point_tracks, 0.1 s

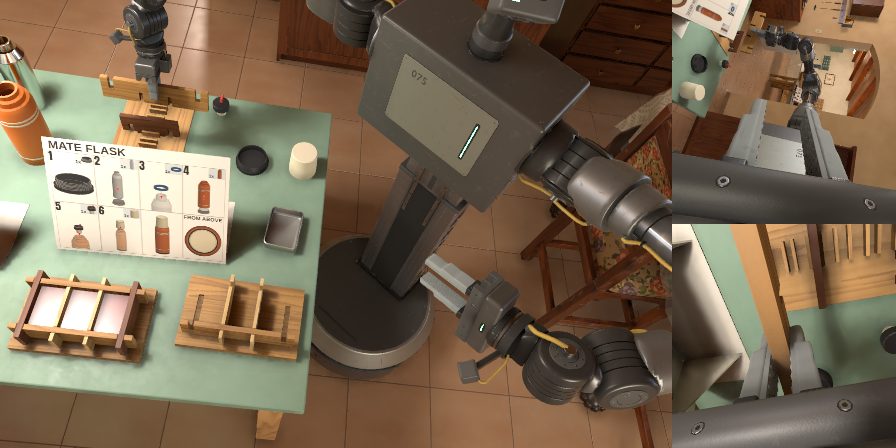R -460 -335 1352, -16 61 78, 4 -78 62, 12. L 143 71 784, -68 -55 48, 7 -71 -70, 32. Camera 1286, 14 -49 -86
0: (149.3, 50.9, 1.259)
1: (152.8, 95.4, 1.342)
2: (156.0, 87.7, 1.361)
10: (499.4, 323.3, 0.725)
11: (435.4, 259.8, 0.765)
12: (428.5, 282.2, 0.802)

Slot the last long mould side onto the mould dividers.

0: (154.7, 51.6, 1.213)
1: (158.2, 97.9, 1.295)
2: (160.3, 93.2, 1.308)
10: (499.6, 323.4, 0.726)
11: (435.6, 259.9, 0.765)
12: (428.6, 282.3, 0.802)
